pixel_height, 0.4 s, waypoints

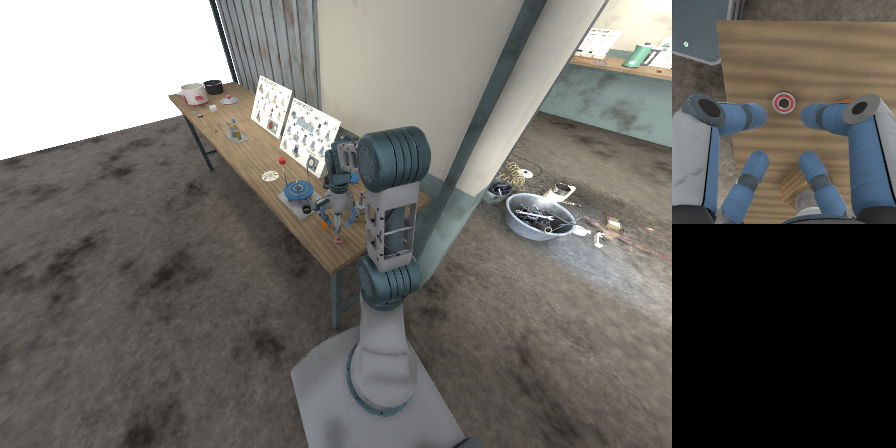R 10 614 567, 0 100 0, 8 0 100, 50, tips 0 -34 157, 35 0 157, 0 35 158, -34 0 158. Base. Camera 733, 0 74 67, 100 0 0

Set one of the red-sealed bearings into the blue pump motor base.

R337238017500500500499t500500500i500500500m500500500r499500500
